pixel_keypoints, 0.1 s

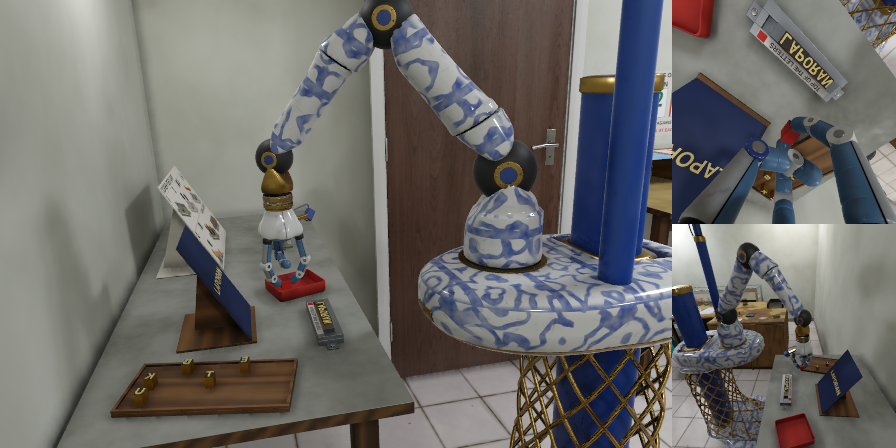R -108 111 1068, 5 96 27, 36 23 -90, 27, tips 0 28 103, 16 8 147, -16 8 147. Base. Camera 523, -5 -96 -27

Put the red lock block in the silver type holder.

R462495560461570549465577563t500500499i489499496m512498495 B500500500
